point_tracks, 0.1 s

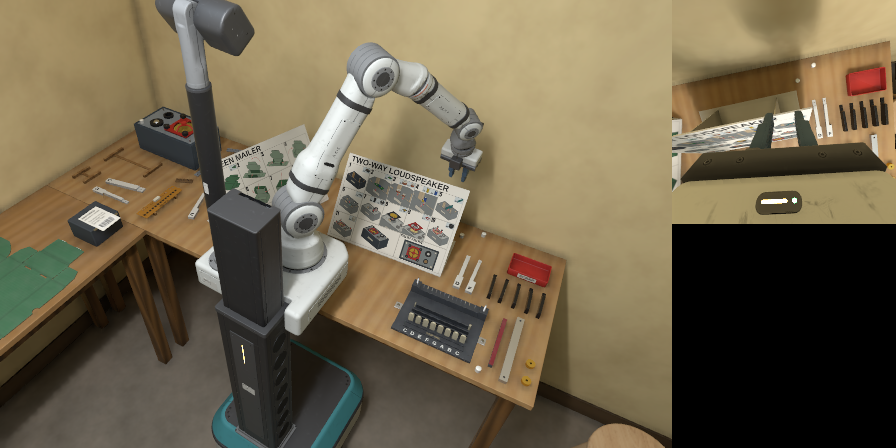R 381 -153 1517, 10 54 84, 83 41 -37, 30. Base. Camera 2012, 5 -73 -68
0: (461.2, 148.4, 1.417)
1: (449.5, 171.1, 1.526)
2: (464.3, 177.0, 1.508)
base: (0.000, 0.000, 0.000)

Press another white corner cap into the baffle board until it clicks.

0: (461.2, 148.4, 1.417)
1: (449.6, 171.0, 1.526)
2: (464.3, 177.0, 1.508)
base: (0.040, 0.000, 0.019)
